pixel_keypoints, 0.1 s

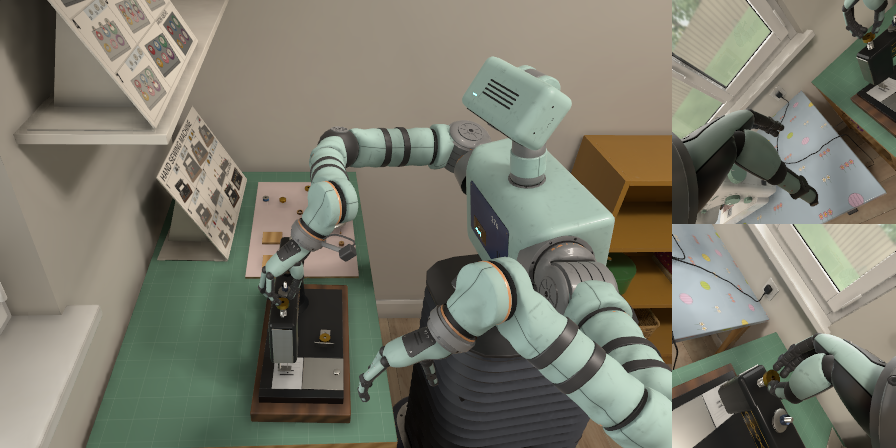R -95 131 984, -2 80 60, -93 20 -30, 13, tips 13 26 104, 20 52 105, 6 52 105. L 88 224 753, -3 80 59, 98 -9 16, 81, tips 13 10 103, 18 -89 104, 3 -90 105. Base. Camera 966, 3 -81 -59

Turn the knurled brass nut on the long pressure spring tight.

R445529501453600504441612496t500502500i500497500m500498500 L571650499596732499527746499 B500500500
